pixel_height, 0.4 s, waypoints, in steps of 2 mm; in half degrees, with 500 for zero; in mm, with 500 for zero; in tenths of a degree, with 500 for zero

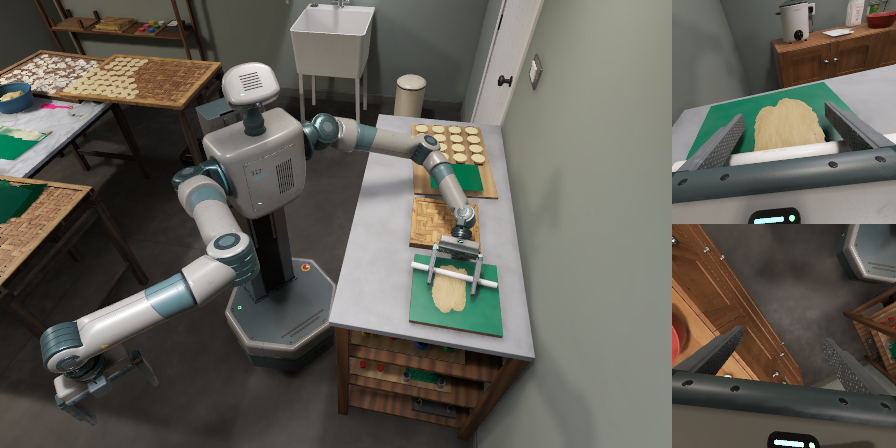R -500 921 331, 0 100 0, 79 0 61, 128. L 355 1065 730, -30 32 -90, -95 1 32, 128. Base. Camera 1971, -1 72 69, 100 1 0

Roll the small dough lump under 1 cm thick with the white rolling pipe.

R123398525500500500500 L451275470496531465499 B500500500
